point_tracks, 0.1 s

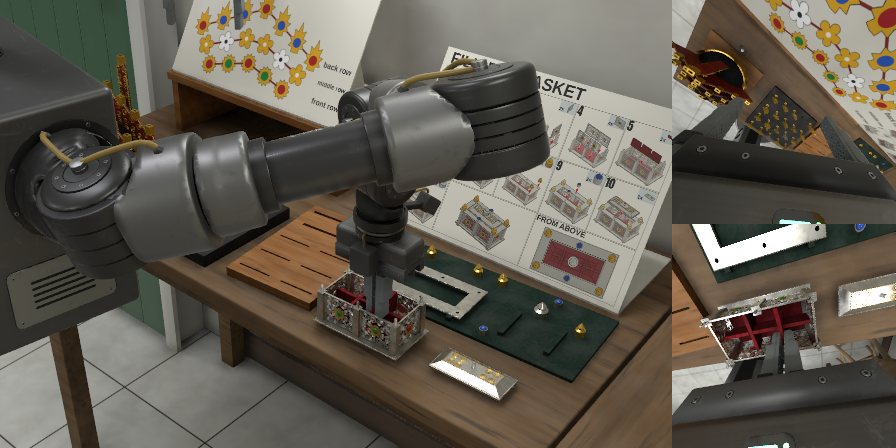R 56 112 1208, 0 85 52, 79 33 -53, 4. L -224 -351 1525, 0 85 52, 98 10 -17, 110. Base. Camera 788, 1 -85 -52
0: (379.0, 230.4, 1.145)
1: (369.4, 302.2, 1.214)
2: (383.7, 308.8, 1.202)
10: (198.4, -53.2, 1.463)
11: (240.4, 20.5, 1.514)
12: (167.8, 15.4, 1.536)
base: (0.000, 0.000, 0.000)

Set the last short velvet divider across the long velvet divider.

0: (378.8, 233.5, 1.148)
1: (370.3, 305.5, 1.216)
2: (382.3, 311.0, 1.206)
10: (198.4, -53.4, 1.463)
11: (240.4, 20.3, 1.514)
12: (167.7, 15.3, 1.536)
